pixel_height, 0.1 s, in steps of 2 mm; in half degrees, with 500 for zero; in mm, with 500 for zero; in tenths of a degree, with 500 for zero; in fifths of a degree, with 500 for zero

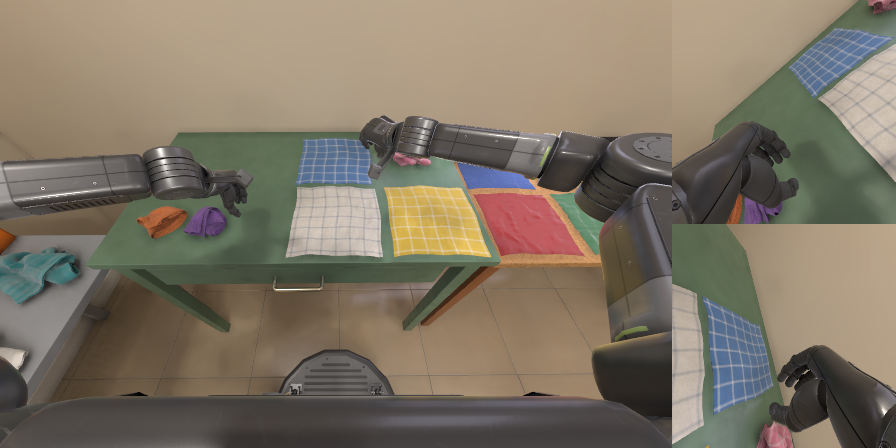R 111 409 578, 16 84 51, -68 -29 67, 30, tips 15 24 125, 21 69 125, 4 70 125, -13 70 122, -28 72 109. L -246 447 394, 0 100 0, 1 0 -100, 30, tips 15 -25 124, 21 -70 125, 4 -69 125, -12 -70 121, -28 -71 110. Base. Head 0 52. Camera 1415, 0 80 60, 100 0 0

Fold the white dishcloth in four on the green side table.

R375158491477524516501t500500500i500500500m500500500l500500500 L238205483500500500501t500500500i500500500m500500500r500500500l500500500 B500500500
